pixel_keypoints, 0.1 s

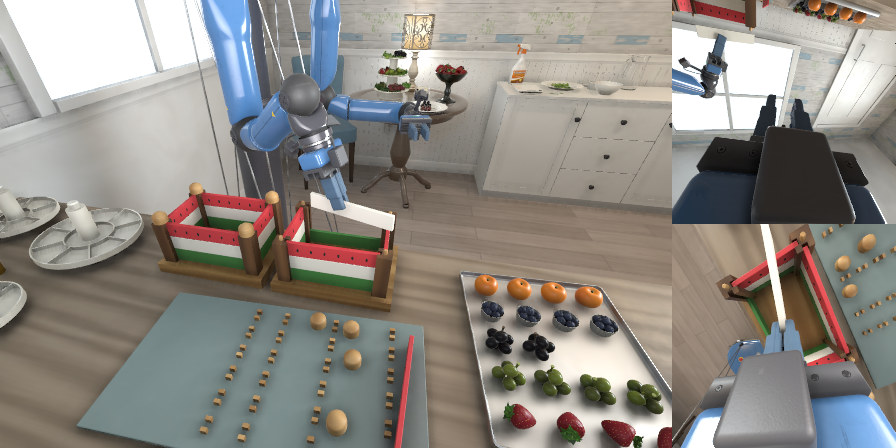R 8 -45 680, 34 87 37, -49 50 -71, 7. L 257 -269 975, -2 57 -82, 100 0 -2, 24. Base. Camera 539, -1 -82 -57

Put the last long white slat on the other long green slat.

R480382526503454529500461535 L576348500 B500500500
